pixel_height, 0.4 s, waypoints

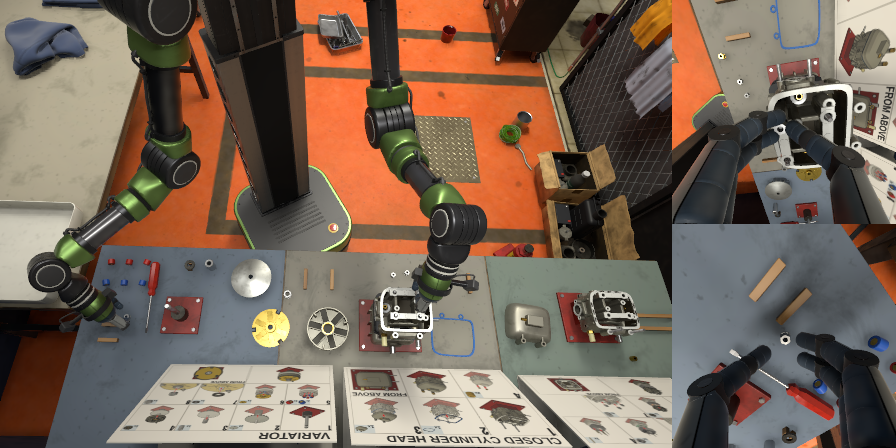R -520 1030 190, 0 100 0, -74 0 67, 25, tips 0 -22 145, 12 20 147, -12 20 147. L 222 829 205, 0 100 0, -26 0 -97, 2, tips 0 10 146, 12 -7 147, -12 -11 147. Base. Camera 1080, 4 91 41, 100 -4 0

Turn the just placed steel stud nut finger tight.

R118313051500500500501t500500501i500500500m500500500 L419291251500557500498t500493496i500505497m500507498 B500500500
